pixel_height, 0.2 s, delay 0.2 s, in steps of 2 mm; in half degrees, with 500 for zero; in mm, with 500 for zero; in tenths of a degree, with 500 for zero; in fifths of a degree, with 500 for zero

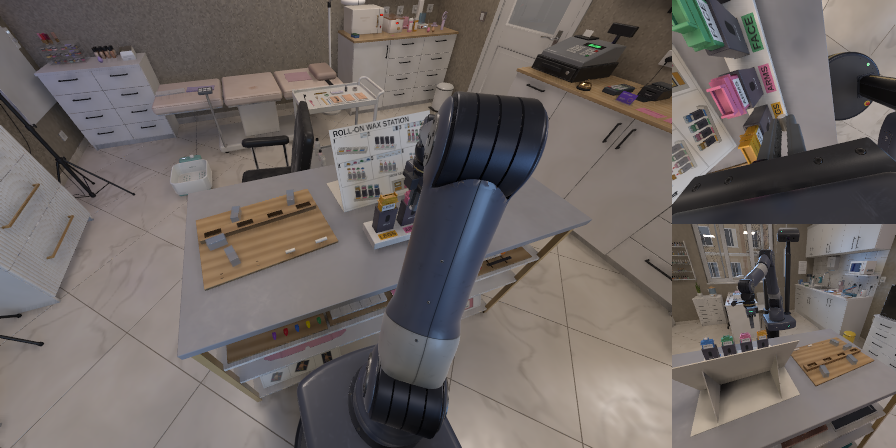R 227 506 539, -1 100 1, 35 1 -94, 11. Base. Head -18 48. Camera 1575, 0 74 67, 100 0 0

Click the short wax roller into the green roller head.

R436180548500502500489 B500500500
